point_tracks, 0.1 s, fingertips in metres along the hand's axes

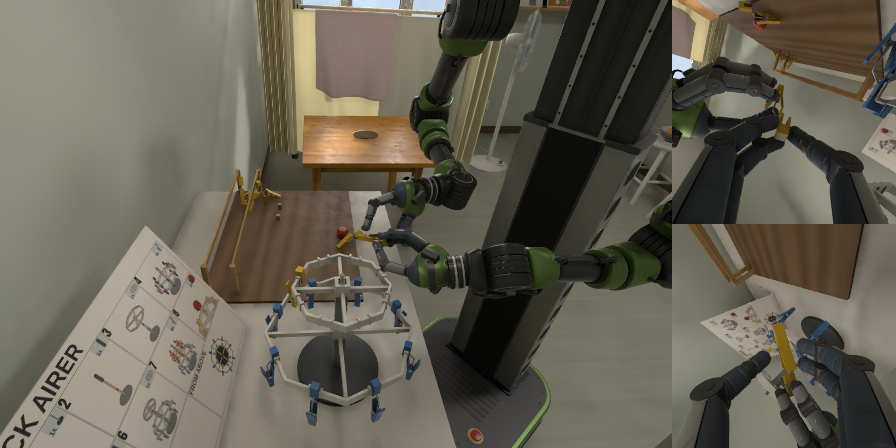R 85 20 821, -71 68 -19, 62 73 30, 28, tips 0 -23 146, 12 22 147, -12 22 147. L 96 39 767, -70 -37 62, -68 61 -40, 3, tips 0 11 145, 12 -13 147, -12 -6 145. Base. Camera 662, 3 -81 -58
0: (409.9, 195.5, 0.845)
1: (367.0, 223.9, 0.814)
2: (379.9, 239.7, 0.829)
3 thumb: (0.000, -0.023, 0.146)
4 index: (0.012, 0.022, 0.147)
5 middle: (-0.012, 0.022, 0.147)
10: (431.9, 267.6, 0.693)
11: (378.2, 245.5, 0.762)
12: (385.4, 238.3, 0.771)
13 thumb: (0.000, 0.011, 0.145)
14 index: (0.012, -0.013, 0.147)
15 middle: (-0.012, -0.006, 0.145)
base: (0.000, 0.000, 0.000)

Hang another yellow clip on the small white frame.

0: (412.3, 193.1, 0.846)
1: (369.7, 221.4, 0.816)
2: (382.5, 237.2, 0.831)
4 index: (0.012, 0.023, 0.147)
10: (431.9, 267.6, 0.693)
11: (378.7, 244.9, 0.763)
12: (384.8, 238.8, 0.771)
13 thumb: (0.000, 0.008, 0.144)
14 index: (0.012, -0.008, 0.145)
15 middle: (-0.012, -0.005, 0.146)
